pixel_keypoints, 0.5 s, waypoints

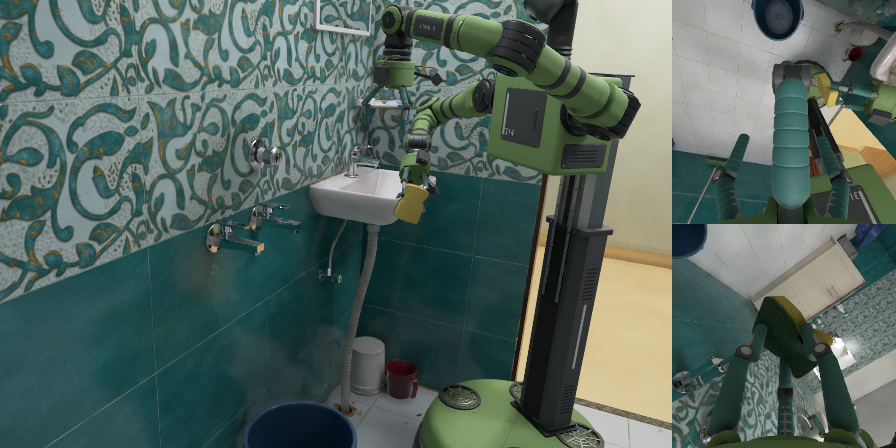R 199 -65 1449, -19 74 -65, 96 1 -26, 45. L 128 -224 1252, -4 95 30, -33 -29 90, 102. Camera 1290, 4 -95 -30

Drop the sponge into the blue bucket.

R584463468554502481572509471 L558274500
